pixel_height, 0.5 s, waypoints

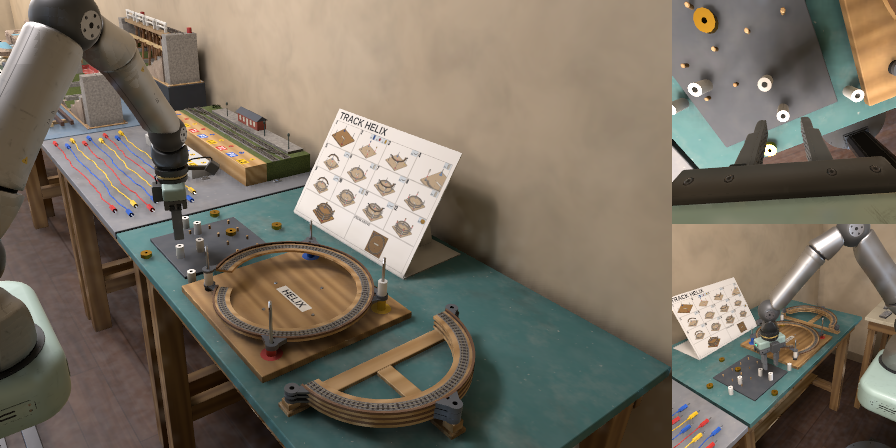R -336 611 1178, 1 100 0, 28 0 -96, 39. Base. Camera 691, 1 45 89, 100 -3 0

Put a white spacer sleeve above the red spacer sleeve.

R178247033501501500500 B500500500
